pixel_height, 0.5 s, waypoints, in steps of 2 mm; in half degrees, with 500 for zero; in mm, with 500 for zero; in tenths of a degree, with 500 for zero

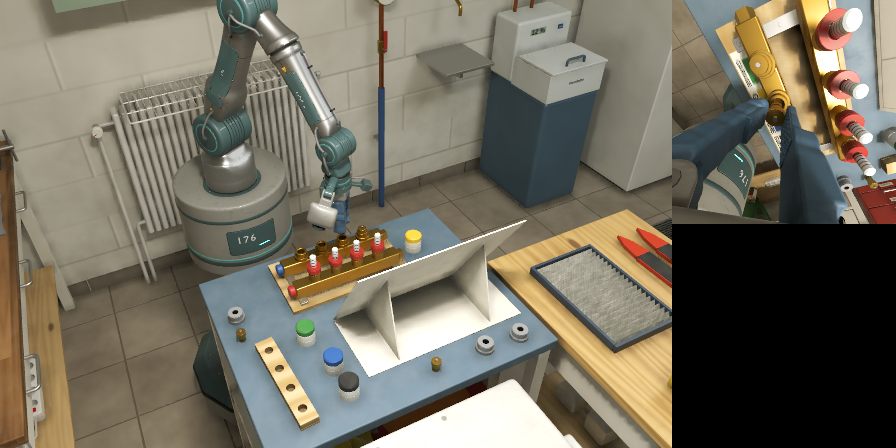R -37 994 1225, 0 100 0, -23 0 -97, 21. Base. Camera 1973, -3 63 78, 100 5 0

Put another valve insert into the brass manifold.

R339230485500500500491 B500500500
